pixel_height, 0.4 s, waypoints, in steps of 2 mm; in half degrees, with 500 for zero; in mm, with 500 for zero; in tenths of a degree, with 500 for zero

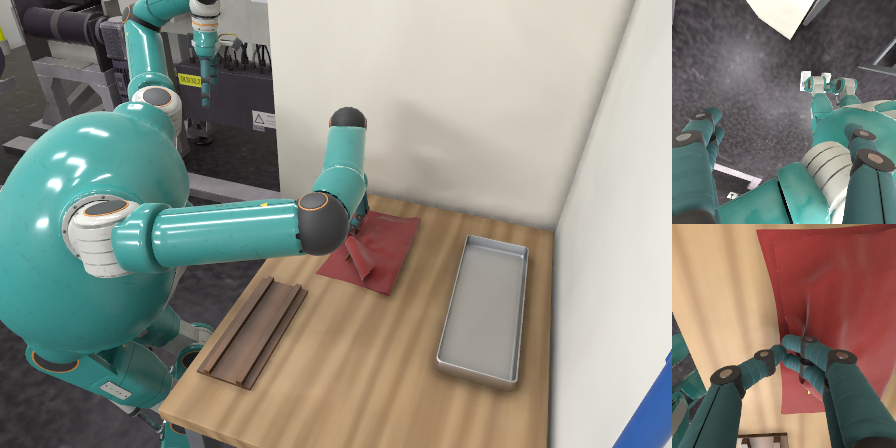R 28 666 888, 0 100 0, 93 0 -37, 0, tips 0 -6 144, 12 6 146, -12 6 146. L -312 484 1187, -10 99 -2, 14 -1 -99, 126, tips 0 75 145, 12 -74 147, -12 -74 147. Base. Camera 1583, 1 60 80, 100 -1 0

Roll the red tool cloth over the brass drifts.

R352229451500500500501t500520488i500483492m500483491 L207089550 B500500500
